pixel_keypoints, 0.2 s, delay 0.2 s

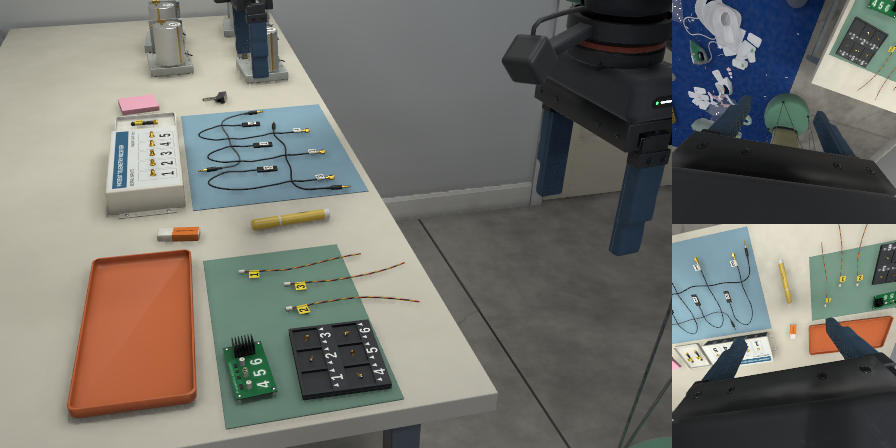R -116 -231 1012, 2 87 49, 29 46 -84, 110. L 195 -13 575, 1 87 50, -32 -47 82, 88. Camera 571, 0 -86 -50

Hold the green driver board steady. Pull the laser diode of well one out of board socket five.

R398169483419297473407322455 L679318575636486548691560589
